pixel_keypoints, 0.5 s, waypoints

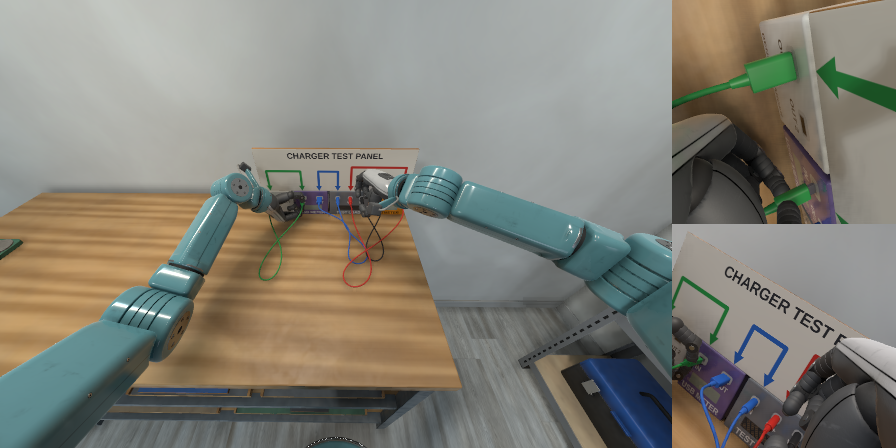R 57 -51 559, -34 47 82, -19 -88 43, 11, tips 18 28 106, 17 65 108, 6 44 74. L -88 -63 668, 85 -27 45, 14 -71 -69, 0, tips 18 -37 106, 19 -54 108, 7 -45 62. Base. Head 0 43. Camera 472, 0 -73 -68

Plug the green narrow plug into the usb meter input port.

R546421502523478498520458504t500500501i500500500m500499500 L429478510469459510468467510t504473479i506524479m500500501 B500500500
